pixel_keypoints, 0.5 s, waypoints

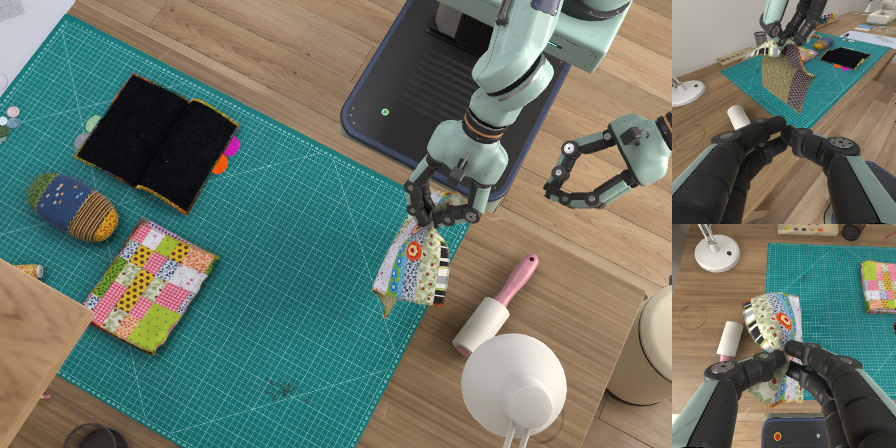R 152 -15 1222, -28 65 70, -85 -51 13, 0, tips 0 -9 174, 15 10 177, -15 10 177. L 361 -57 1285, -79 43 43, -33 -90 29, 0, tips 0 7 176, 15 -6 178, -15 -6 178. Camera 1377, 4 -32 -95

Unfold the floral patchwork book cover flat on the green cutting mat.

R658427499631512498620502498t500508497i500493497m500492497 L789394500717438500722454500t500499500i500501500m500501500
